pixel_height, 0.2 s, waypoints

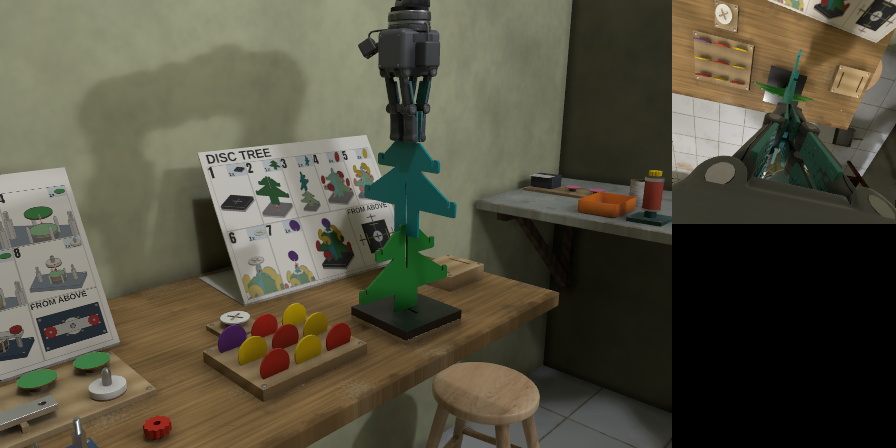R 109 91 910, 0 100 -1, 78 1 62, 3. Camera 411, 0 25 97, 100 2 0

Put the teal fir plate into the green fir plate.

R406165264500500500497
